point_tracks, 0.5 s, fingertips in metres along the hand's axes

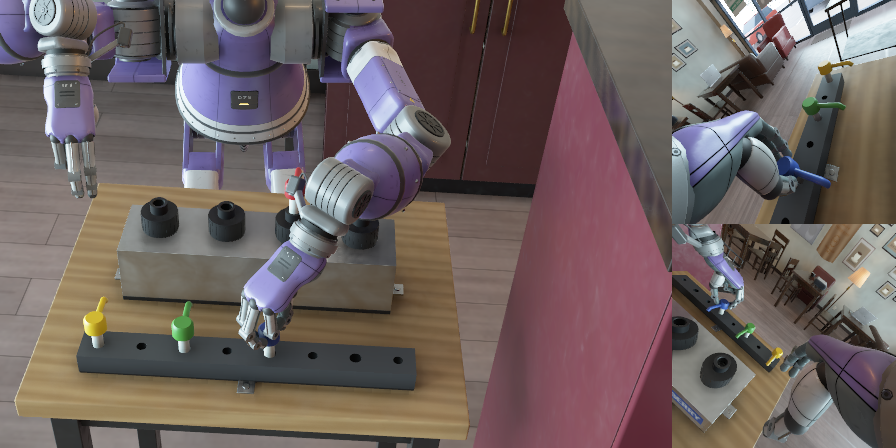R -358 -75 1291, -6 78 62, 16 62 -77, 70, tips 15 4 124, 24 89 125, 6 89 125, -10 40 66. L -91 144 1230, -6 78 63, 71 -41 57, 24, tips 15 -28 124, 23 -67 125, 6 -67 125, -10 -40 64. Base. Camera 1789, 5 -78 -63
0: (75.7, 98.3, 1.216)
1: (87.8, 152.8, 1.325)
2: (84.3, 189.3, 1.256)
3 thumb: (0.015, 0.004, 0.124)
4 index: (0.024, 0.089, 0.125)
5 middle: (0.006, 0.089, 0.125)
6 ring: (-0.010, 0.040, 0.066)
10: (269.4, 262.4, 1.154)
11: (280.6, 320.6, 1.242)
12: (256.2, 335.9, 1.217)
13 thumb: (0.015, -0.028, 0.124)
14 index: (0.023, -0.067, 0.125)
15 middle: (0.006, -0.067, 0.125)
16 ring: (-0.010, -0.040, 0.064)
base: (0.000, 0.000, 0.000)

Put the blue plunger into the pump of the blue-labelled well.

0: (75.8, 98.3, 1.216)
1: (87.9, 152.8, 1.326)
2: (84.4, 189.4, 1.256)
10: (269.7, 251.5, 1.143)
11: (276.6, 313.7, 1.226)
12: (260.9, 323.4, 1.210)
13 thumb: (0.016, -0.044, 0.120)
14 index: (0.022, -0.058, 0.123)
15 middle: (0.006, -0.058, 0.122)
16 ring: (-0.010, -0.041, 0.058)
